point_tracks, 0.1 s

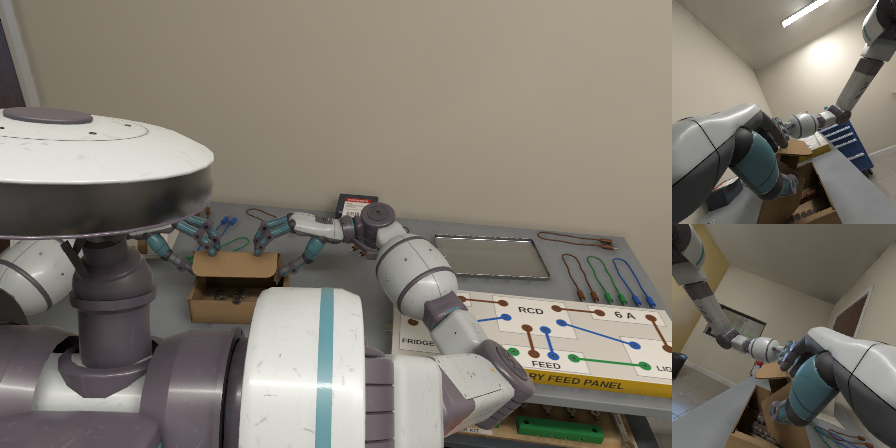R -142 79 1191, -74 64 18, -66 -65 -37, 55, tips 21 20 153, 30 96 154, 6 95 154. L -305 76 1187, 71 67 21, -69 63 36, 51, tips 22 -24 153, 30 -94 155, 6 -97 154. Base. Camera 1711, 3 -85 -53
0: (311.0, 223.9, 1.169)
1: (283.6, 268.4, 1.205)
2: (260.2, 247.4, 1.177)
3: (0.021, 0.020, 0.153)
4: (0.030, 0.096, 0.154)
5: (0.006, 0.095, 0.154)
10: (158.0, 220.9, 1.162)
11: (190.1, 266.3, 1.200)
12: (209.2, 247.1, 1.174)
13: (0.022, -0.024, 0.153)
14: (0.030, -0.094, 0.155)
15: (0.006, -0.097, 0.154)
base: (0.000, 0.000, 0.000)

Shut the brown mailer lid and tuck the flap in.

0: (311.0, 224.0, 1.169)
1: (283.3, 268.2, 1.205)
2: (260.5, 247.9, 1.178)
3: (0.021, 0.021, 0.153)
4: (0.029, 0.096, 0.154)
5: (0.006, 0.094, 0.154)
10: (157.7, 221.0, 1.164)
11: (189.9, 266.1, 1.201)
12: (208.7, 247.4, 1.176)
13: (0.021, -0.024, 0.153)
14: (0.030, -0.092, 0.154)
15: (0.006, -0.096, 0.154)
